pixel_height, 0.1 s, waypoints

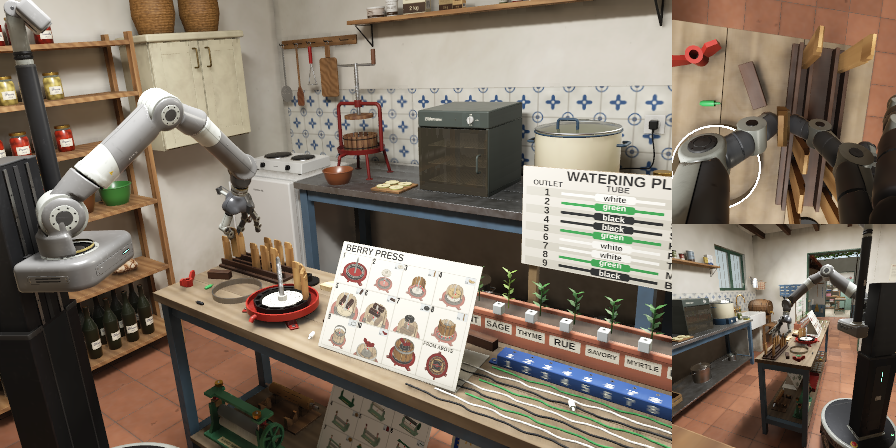R -423 629 1986, -27 92 27, 61 -6 79, 5, tips 0 -16 174, 30 108 171, 0 12 177, -30 95 176. Base. Camera 799, -2 30 95, 100 8 0

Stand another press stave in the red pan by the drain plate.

R238238172498486501495t500523488i500500500m500464479r500500500 B500500500
